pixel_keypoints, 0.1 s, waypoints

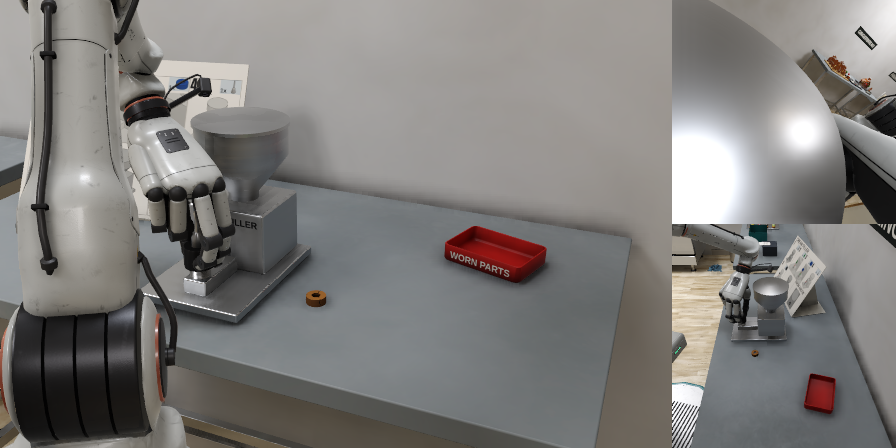R -199 38 1111, 0 91 40, 61 32 -72, 35, tips 21 38 176, 34 94 177, 9 94 177, -14 58 82, -30 58 74. Base. Camera 566, 1 -92 -40

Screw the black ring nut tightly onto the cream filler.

R357420501358528497367545502t501502500i499500500r500500502l500500501 B500500500
